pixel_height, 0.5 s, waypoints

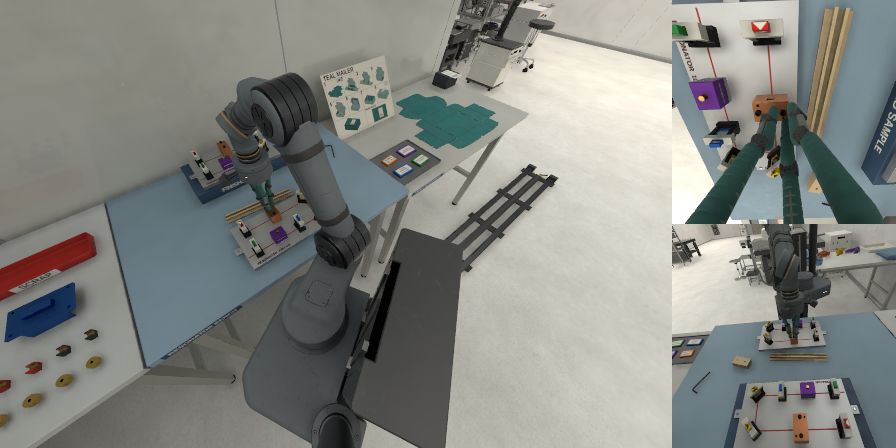R -239 593 515, -1 100 1, -98 -1 19, 17. Base. Camera 666, 0 81 58, 100 0 0

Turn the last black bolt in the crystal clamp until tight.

R266202073500370499500
